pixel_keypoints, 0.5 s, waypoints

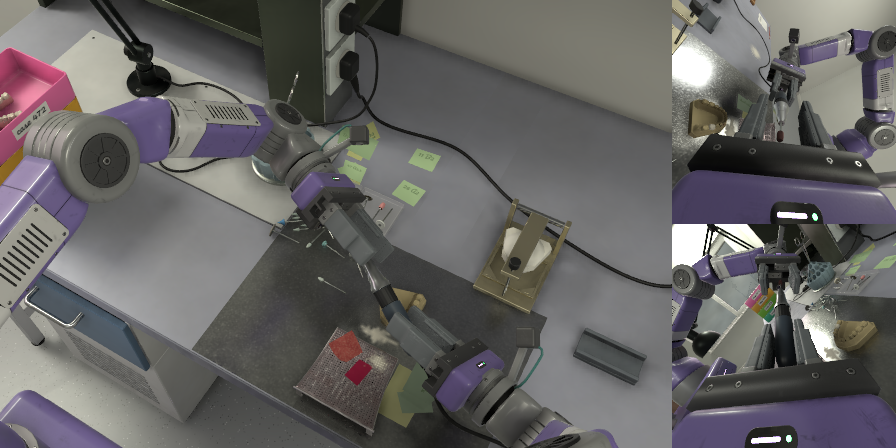R 91 127 908, -68 -58 45, 62 -12 78, 29. L 48 35 930, 60 74 -31, -49 3 -87, 44. Camera 950, -1 -57 -82

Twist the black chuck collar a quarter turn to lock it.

R641741500565648511573642488 L504435474526562494556549487
